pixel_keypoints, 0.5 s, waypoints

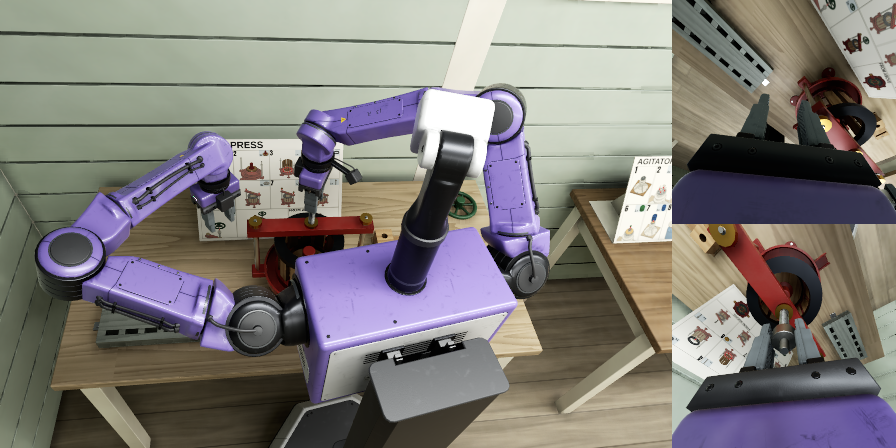R -51 -53 1139, -10 62 78, -30 73 -62, 31. L -267 -9 1131, -9 63 77, 74 -48 47, 41. Base. Camera 1198, 9 -62 -78

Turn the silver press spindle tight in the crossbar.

R480409499481450503472479495 L379439500 B500500500
